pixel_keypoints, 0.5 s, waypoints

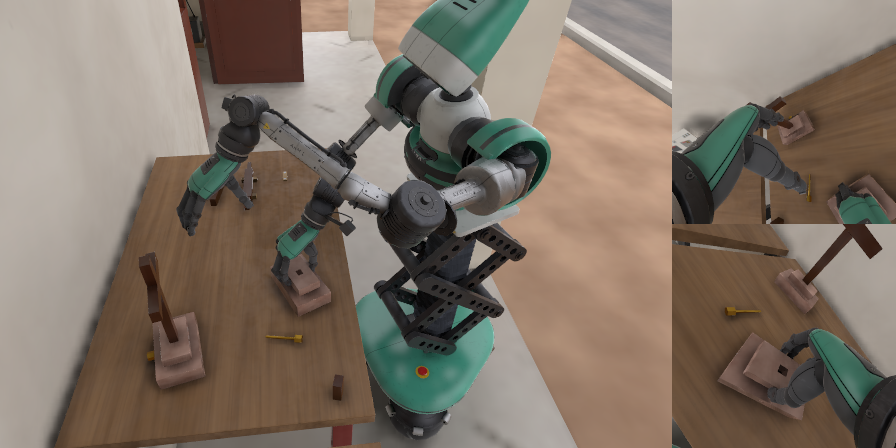R -91 120 1083, 1 76 65, -85 35 -40, 50, tips 15 11 124, 24 76 125, 7 76 125, -10 43 56, -22 41 51. L -228 -22 882, 10 75 66, 91 -33 23, 96, tips 15 12 123, 21 -106 124, 4 -106 125, -13 -107 122, -28 -104 102. Base. Camera 855, 0 -76 -65

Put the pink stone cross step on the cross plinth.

R457520505471568502450582508t501524496i499488498m499487497r500499500l500501500 L365404500
